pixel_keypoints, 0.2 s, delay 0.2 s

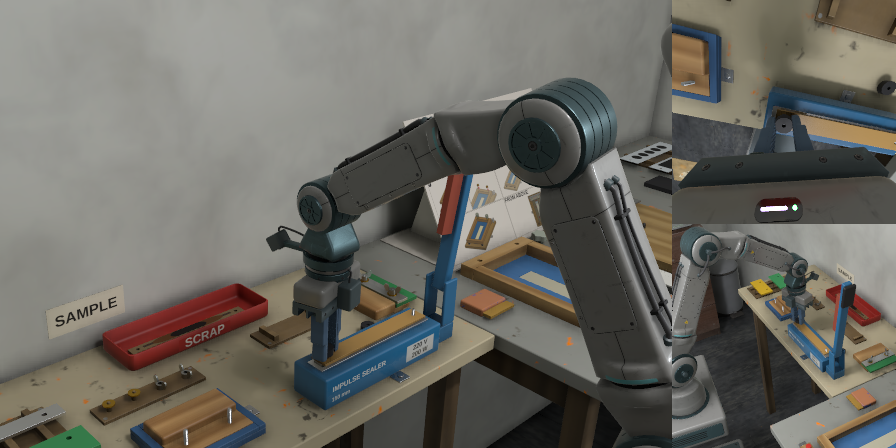R -15 176 1215, -3 91 40, 48 -34 81, 22. Camera 727, 3 -92 -40

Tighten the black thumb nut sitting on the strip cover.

R490570499480695495496668504
